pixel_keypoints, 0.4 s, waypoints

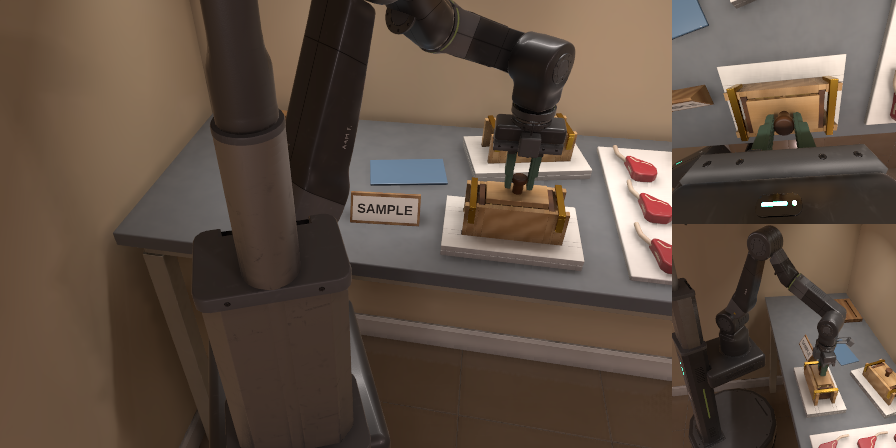R 330 -77 993, 4 78 63, 97 11 -20, 26. Base. Camera 704, -4 -78 -63

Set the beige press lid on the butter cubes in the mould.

R692353506675440503685442509 B500500500
